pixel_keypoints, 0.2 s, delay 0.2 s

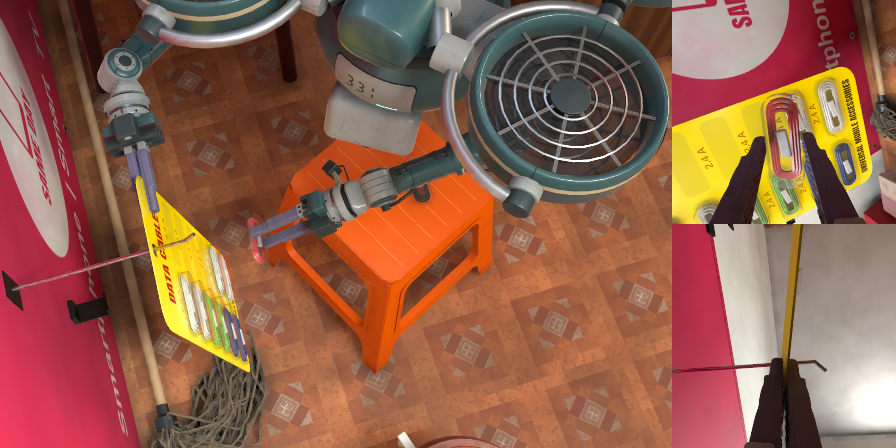R -276 -27 1316, 26 92 -30, 95 -29 -6, 2. L -129 22 1586, -88 37 29, 43 40 81, 36. Camera 2045, 2 -36 -93

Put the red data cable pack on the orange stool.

R296365500304475499316470501 L507443500462490509455486529
